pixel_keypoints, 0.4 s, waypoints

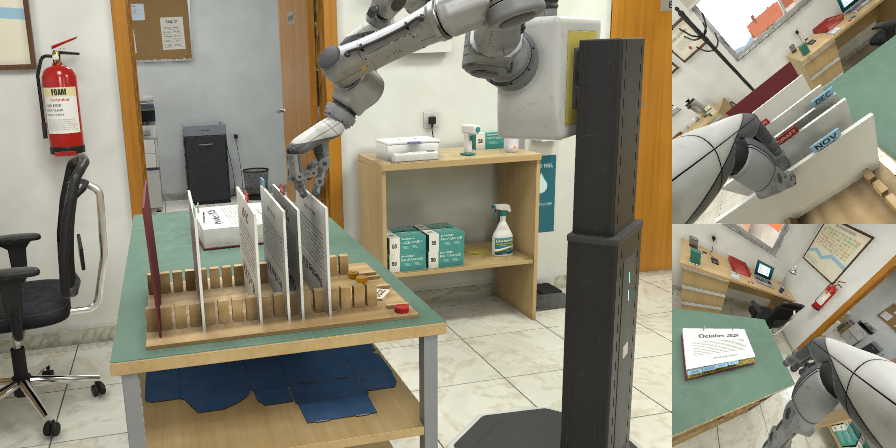R 55 -413 1994, 4 97 23, -81 -10 57, 104, tips 9 -10 133, 25 112 135, 7 113 135, -11 113 131. L -54 -68 1443, 4 97 23, 97 -9 22, 0, tips 16 -38 134, 17 -63 136, 7 -47 80, -11 -43 72. Base. Camera 1333, -3 -97 -23

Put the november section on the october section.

R517211500537277500501278500 L470368502476456502470458502t501494500i501505500m500500500r500500500 B500500500
